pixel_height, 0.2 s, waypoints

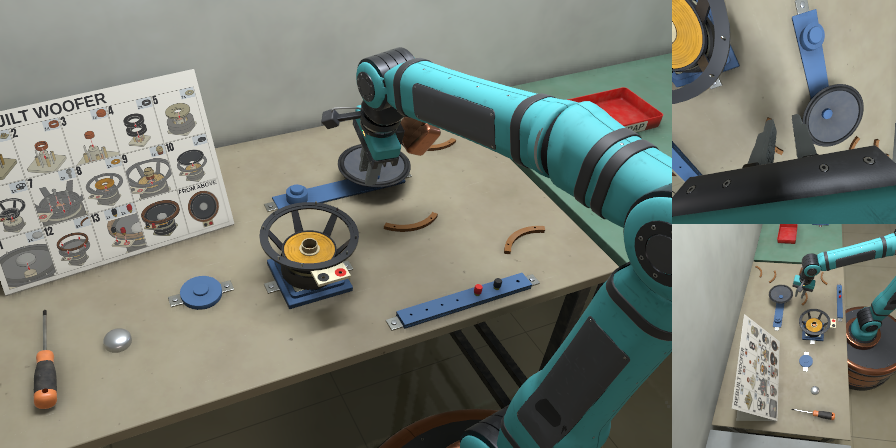R 81 770 1022, -8 98 20, -30 -21 93, 23. Camera 901, 2 66 75, 100 -3 0

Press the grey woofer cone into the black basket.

R390168086513491503500
